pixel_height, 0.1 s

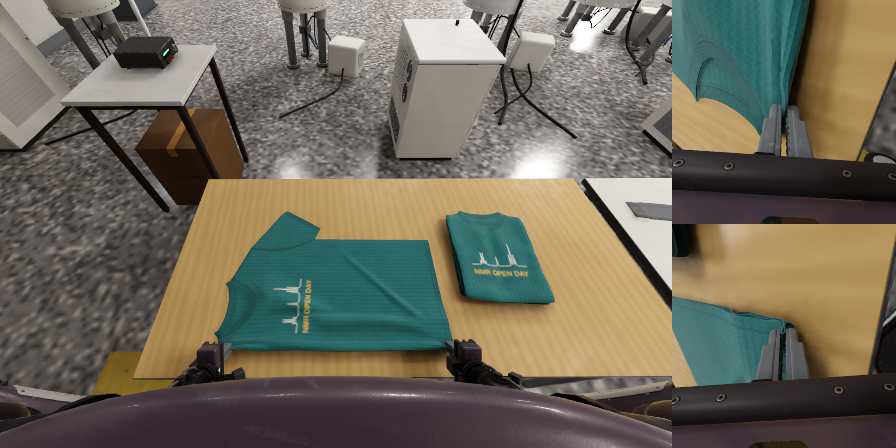R 321 809 153, -1 81 59, 1 59 -81, 4. L -307 810 148, -1 81 59, 0 59 -81, 4. Base. Head 0 54. Camera 831, 0 81 58, 100 0 0

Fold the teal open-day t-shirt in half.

R450347025500500500516 L225349024500500499516 B500500500
